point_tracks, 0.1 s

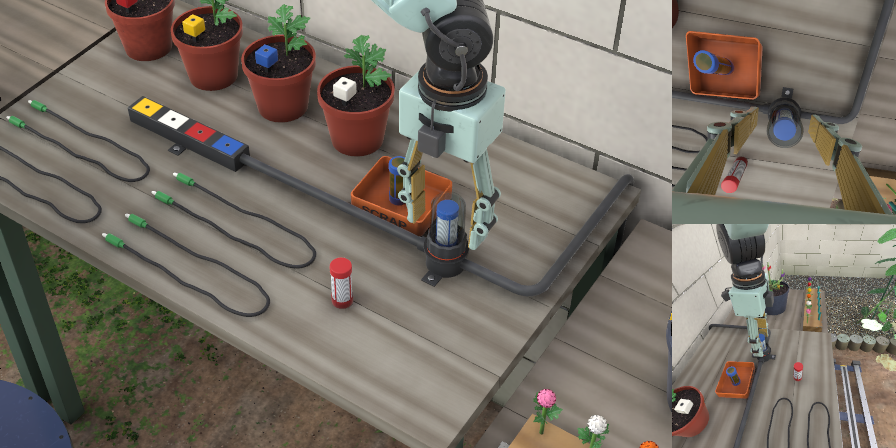R 161 -8 1629, 4 70 71, 82 38 -42, 90. Camera 1254, -4 -70 -71
0: (448.7, 155.8, 1.544)
1: (413.7, 203.4, 1.652)
2: (479.3, 231.9, 1.606)

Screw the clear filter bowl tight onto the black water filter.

0: (448.7, 153.7, 1.541)
1: (413.7, 201.5, 1.649)
2: (479.4, 229.9, 1.603)
